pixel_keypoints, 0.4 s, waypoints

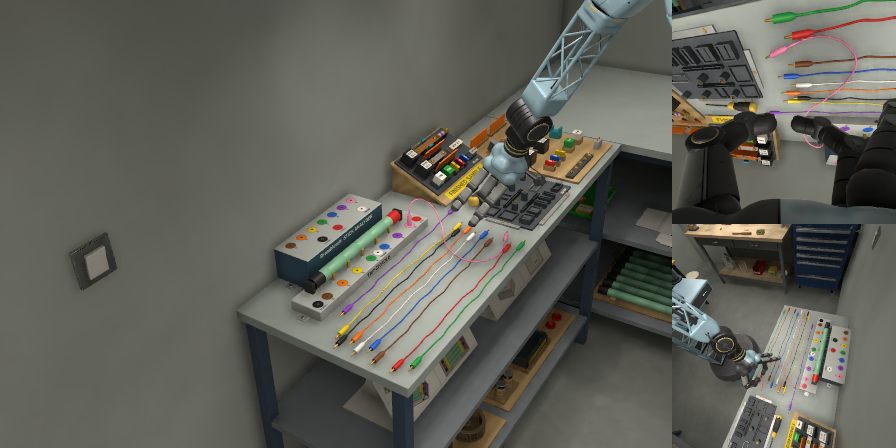R 411 -79 1883, -11 58 81, -73 50 -46, 17, tips 0 -21 158, 30 125 157, 0 19 160, -30 123 159. Base. Camera 1099, -7 -85 -52

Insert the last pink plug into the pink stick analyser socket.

R674420519669472508659474514t500500500i500500500m500500500r500504496 B500500500
